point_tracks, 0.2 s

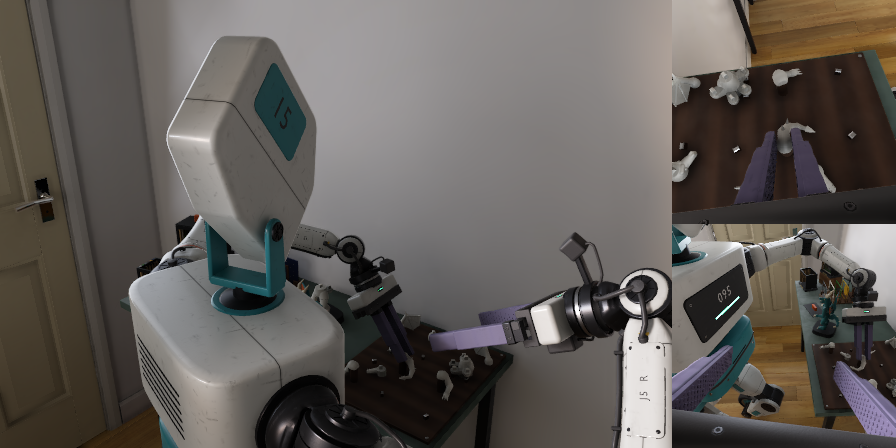R 188 155 859, -70 25 67, 67 -10 74, 128. L 150 286 1303, 45 89 -2, -61 29 -74, 19. Camera 1533, -1 -93 -37
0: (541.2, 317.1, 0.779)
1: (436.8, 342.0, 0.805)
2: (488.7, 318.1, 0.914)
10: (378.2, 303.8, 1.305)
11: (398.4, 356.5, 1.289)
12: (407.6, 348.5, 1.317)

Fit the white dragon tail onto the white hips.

0: (540.9, 317.7, 0.776)
1: (436.2, 342.7, 0.802)
2: (488.4, 318.4, 0.911)
10: (379.7, 294.2, 1.296)
11: (404.9, 344.1, 1.284)
12: (409.7, 339.8, 1.299)
